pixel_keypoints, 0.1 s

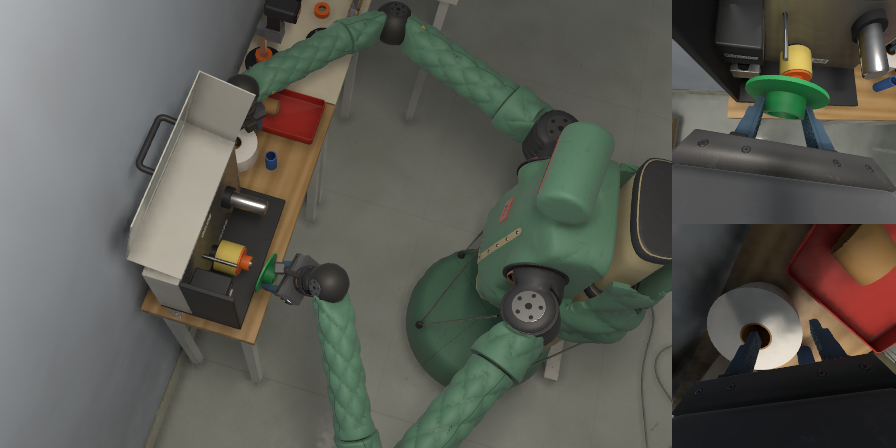R -250 -253 1935, -7 37 93, 83 -50 26, 69. L -149 125 1663, -65 -1 76, 44 -82 36, 51. Base. Camera 1768, 6 -37 -93

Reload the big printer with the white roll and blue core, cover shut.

R407333508396378507423356507 L467582500443561499431592501 B500500500
